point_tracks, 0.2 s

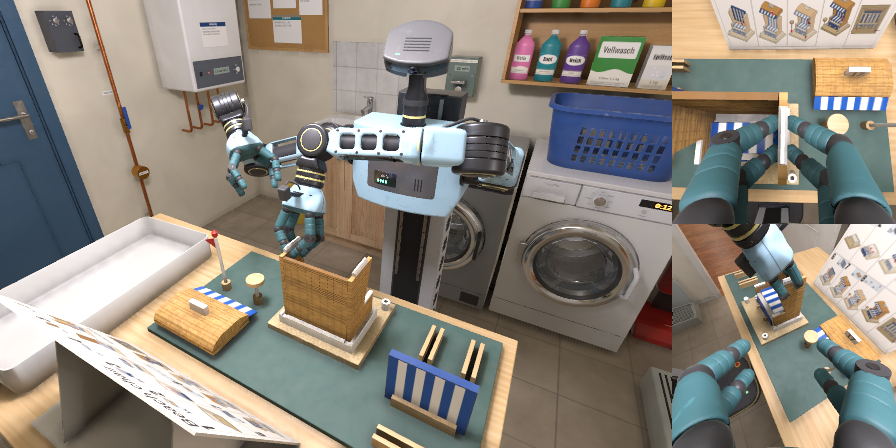R -183 -97 856, 40 89 -20, -84 27 -46, 68, tips 19 -42 131, 19 42 131, -19 42 131, -19 -42 131. L -84 54 736, -21 97 9, -87 -23 43, 1, tips 19 8 130, 19 -10 130, -19 -10 130, -19 8 131. Base. Camera 600, 0 -87 -50
0: (240.5, 139.6, 0.880)
1: (275.1, 178.4, 0.876)
2: (240.0, 186.5, 0.835)
3: (0.019, -0.042, 0.131)
4: (0.019, 0.042, 0.131)
5: (-0.019, 0.042, 0.131)
6: (-0.019, -0.042, 0.131)
10: (306.2, 191.7, 0.726)
11: (289.8, 247.9, 0.741)
12: (298.4, 250.7, 0.732)
13: (0.019, 0.008, 0.130)
14: (0.019, -0.010, 0.130)
15: (-0.019, -0.010, 0.130)
16: (-0.019, 0.008, 0.131)
base: (0.000, 0.000, 0.000)

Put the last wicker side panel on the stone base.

0: (240.4, 139.7, 0.880)
1: (275.1, 178.5, 0.876)
2: (239.9, 186.7, 0.835)
3: (0.019, -0.043, 0.131)
10: (306.1, 192.5, 0.727)
11: (290.1, 248.7, 0.742)
12: (298.2, 251.3, 0.733)
13: (0.019, 0.006, 0.129)
14: (0.019, -0.006, 0.128)
15: (-0.019, -0.006, 0.128)
16: (-0.019, 0.004, 0.129)
